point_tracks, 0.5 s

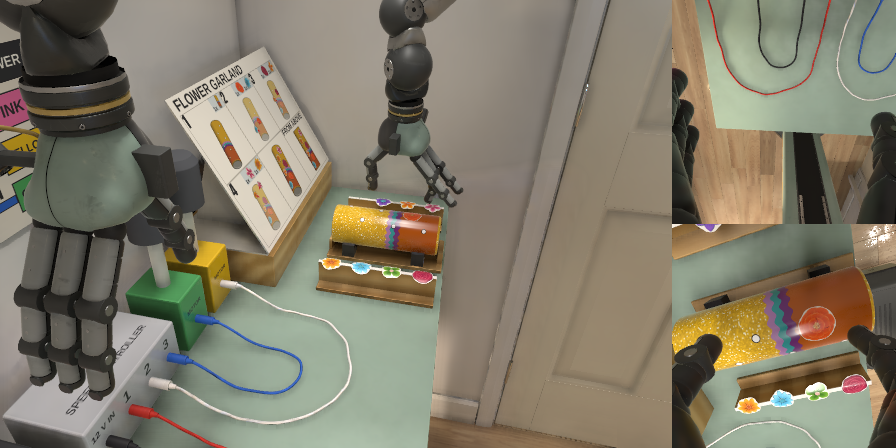R 122 -67 909, 3 80 60, 90 24 -36, 93, tips 0 -56 145, 23 103 129, 0 55 147, -23 103 129. L -159 59 380, 0 86 52, 25 -50 83, 126, tips 0 76 145, 23 -74 147, 0 -74 147, -23 -74 147. Base. Camera 556, 0 -85 -52
0: (403.1, 129.6, 0.838)
1: (371.7, 181.6, 0.930)
2: (428.5, 194.3, 0.889)
3: (0.000, -0.056, 0.145)
4: (0.023, 0.103, 0.129)
5: (0.000, 0.055, 0.147)
6: (-0.023, 0.103, 0.129)
10: (95.9, 157.8, 0.318)
11: (182.3, 247.9, 0.441)
12: (69.3, 367.1, 0.320)
13: (0.000, 0.076, 0.145)
14: (0.023, -0.074, 0.147)
15: (0.000, -0.074, 0.147)
16: (-0.023, -0.074, 0.147)
base: (0.000, 0.000, 0.000)

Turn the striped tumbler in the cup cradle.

0: (392.2, 132.5, 0.841)
1: (379.4, 178.9, 0.952)
2: (398.8, 207.6, 0.859)
3: (0.000, -0.057, 0.145)
10: (95.7, 158.1, 0.318)
11: (182.2, 248.0, 0.441)
12: (69.2, 367.4, 0.320)
